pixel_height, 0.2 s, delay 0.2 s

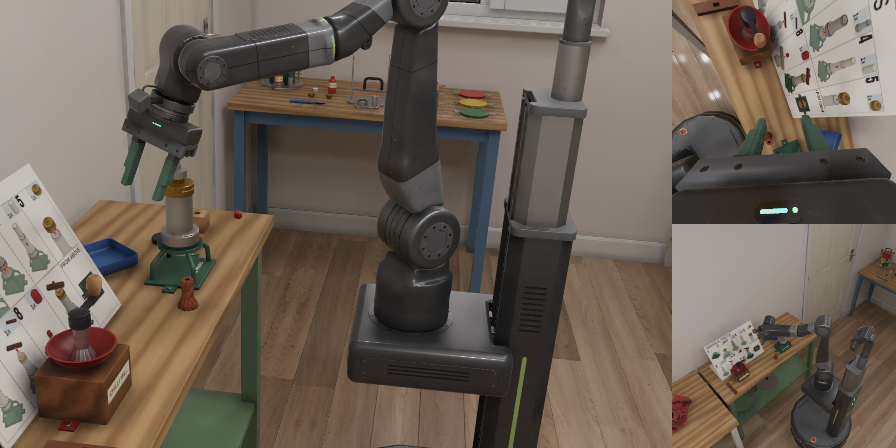R -287 461 1212, -33 94 -11, -89 -27 36, 49. Base. Camera 737, 2 39 92, 100 -5 0

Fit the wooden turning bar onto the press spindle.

R121213276508443513500 B500500500
